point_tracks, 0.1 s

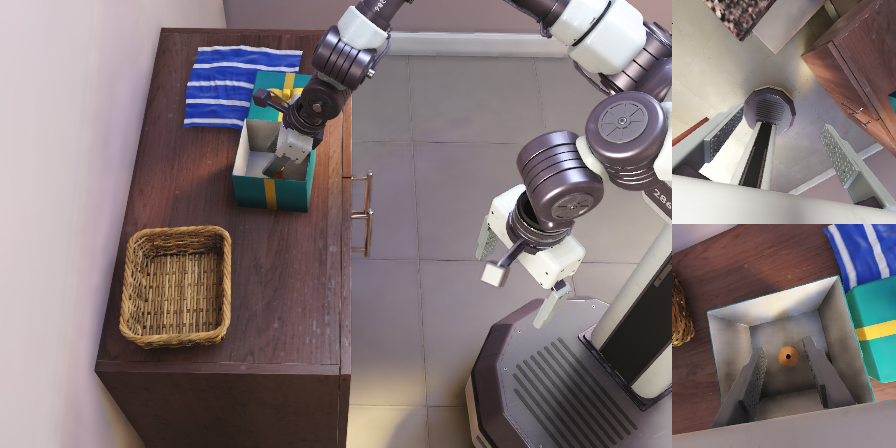R -121 -116 1393, -48 43 77, 10 -84 54, 47. L 225 75 958, -1 54 84, -54 -71 45, 104. Camera 1975, 1 -54 -84
0: (298.0, 125.1, 1.301)
1: (266.6, 174.5, 1.375)
2: (272.1, 145.5, 1.411)
10: (534.3, 231.8, 0.857)
11: (482.1, 246.6, 0.986)
12: (545.2, 320.0, 0.930)

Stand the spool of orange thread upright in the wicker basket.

0: (298.5, 125.9, 1.303)
1: (266.5, 174.9, 1.376)
2: (272.1, 145.9, 1.412)
10: (534.7, 231.9, 0.857)
11: (482.4, 246.6, 0.986)
12: (545.4, 320.0, 0.930)
